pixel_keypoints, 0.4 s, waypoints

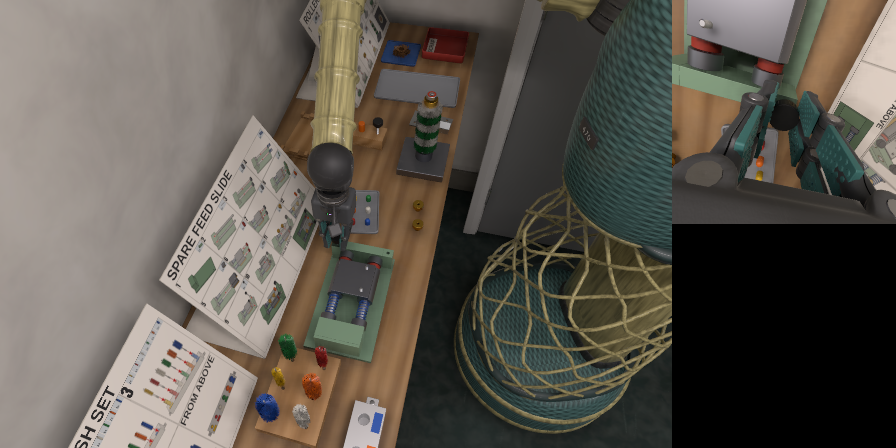R 2 26 1124, 5 58 82, -97 -18 19, 23. Base. Camera 1021, -5 -58 -82

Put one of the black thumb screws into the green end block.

R497468502504519504496516500 B500500500
